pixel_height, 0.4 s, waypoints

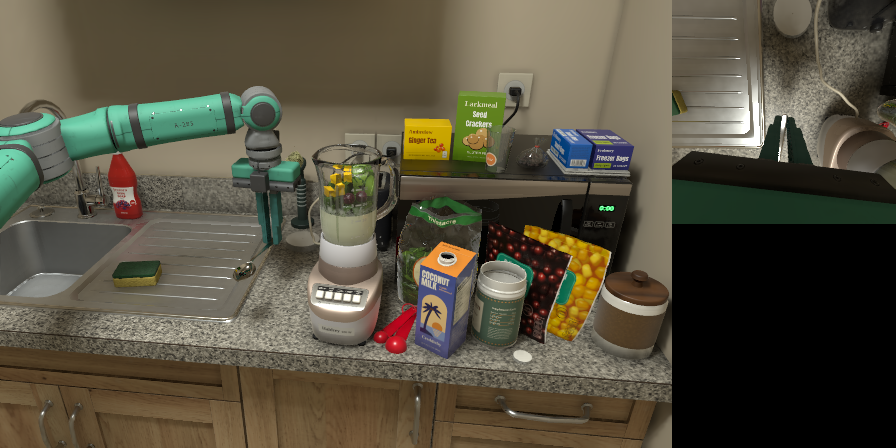R -139 484 960, 1 100 4, 96 0 -26, 12. Camera 618, 0 43 90, 100 1 0

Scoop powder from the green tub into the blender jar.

R272196234505495499488
